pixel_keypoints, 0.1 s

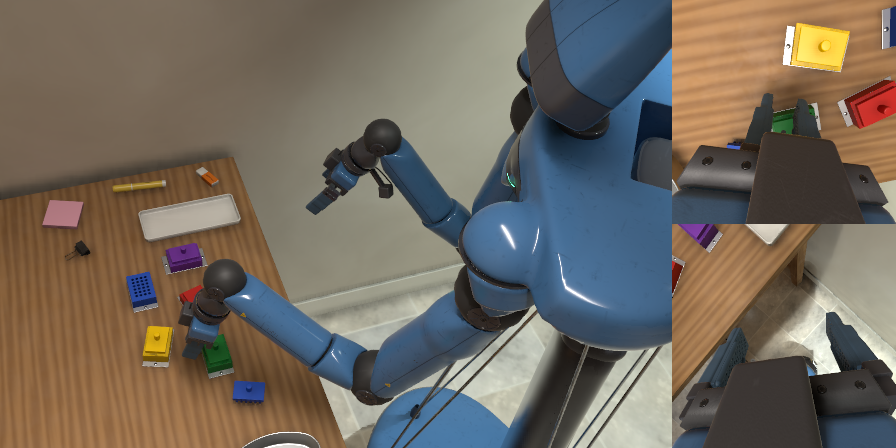R -29 -70 1847, -54 44 72, 32 -69 65, 94. L -277 234 1672, -37 61 70, 6 -74 67, 26. Camera 1497, 7 -66 -74

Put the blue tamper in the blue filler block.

L400646494380683492380714492
